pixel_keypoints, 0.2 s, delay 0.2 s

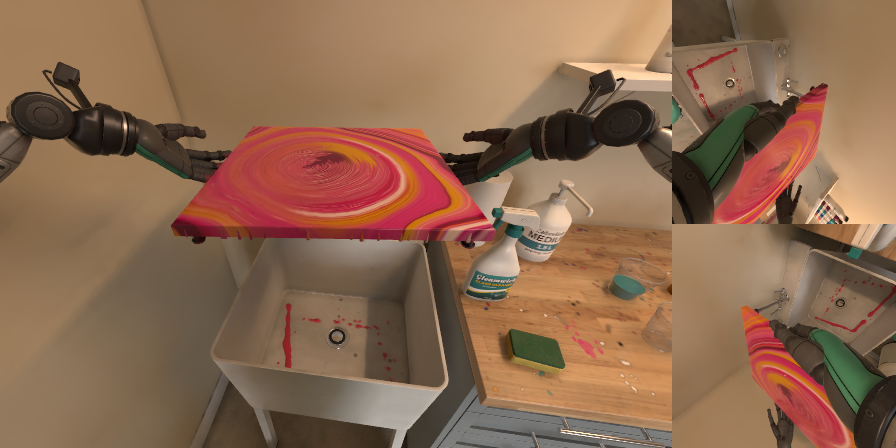R 190 -155 486, -85 -41 33, 10 49 87, 15, tips 69 88 87, 30 114 118, 5 122 125, -19 114 119, -43 97 103. L -193 -158 484, 86 -39 34, 13 -49 -86, 16, tips 69 -87 87, 30 -114 118, 6 -121 125, -19 -115 119, -43 -97 103. Base. Head 0 38. Camera 665, 0 -79 -62

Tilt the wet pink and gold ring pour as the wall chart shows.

R679398507609353507604371499t500500500i499499501m501498500l501499501 L316396514387352510390372502t500500500i499501500m500504502l500501500 B500500500
